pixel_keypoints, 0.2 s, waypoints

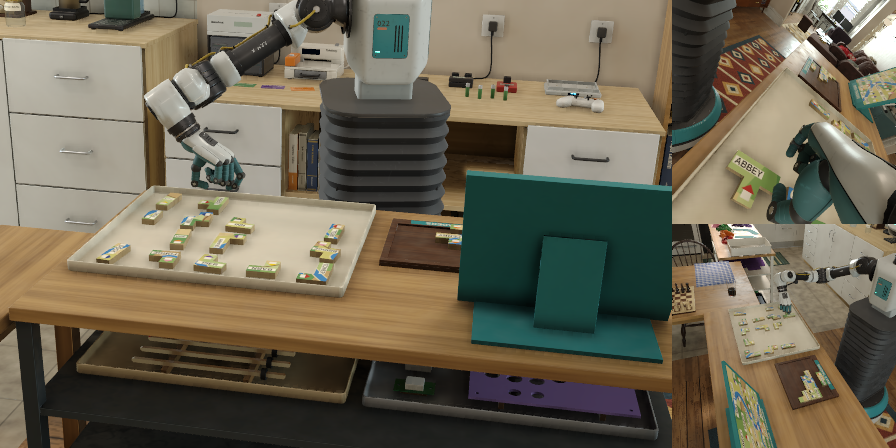R -258 -70 2036, -3 94 35, 99 8 -14, 23, tips 16 21 107, 17 73 108, 6 43 74, -10 40 66, -21 39 59. Base. Camera 708, 3 -94 -35

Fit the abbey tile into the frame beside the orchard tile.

R379379502t500500500i500500500m500500500r500500500l500500500
